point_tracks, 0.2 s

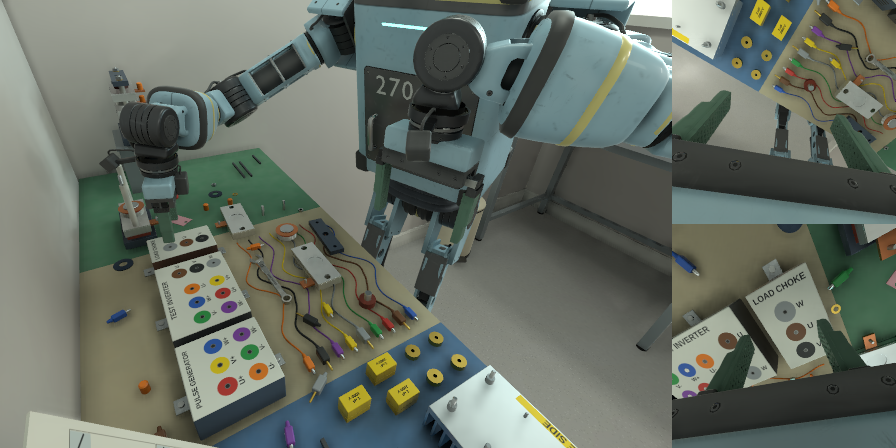R -338 3 710, -10 83 55, -28 -55 78, 70. L 114 -11 489, -4 82 57, -78 -38 50, 110. Base. Camera 529, 4 -82 -56
0: (159.0, 170.8, 0.644)
1: (167.3, 237.2, 0.675)
2: (171.3, 212.6, 0.745)
10: (433.3, 132.0, 0.421)
11: (377.4, 198.9, 0.521)
12: (460.4, 233.2, 0.456)
base: (0.000, 0.000, 0.000)

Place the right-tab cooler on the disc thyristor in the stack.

0: (168.9, 176.5, 0.638)
1: (181.2, 242.8, 0.670)
2: (176.9, 218.7, 0.736)
10: (433.5, 131.7, 0.421)
11: (377.5, 198.6, 0.521)
12: (460.5, 232.9, 0.456)
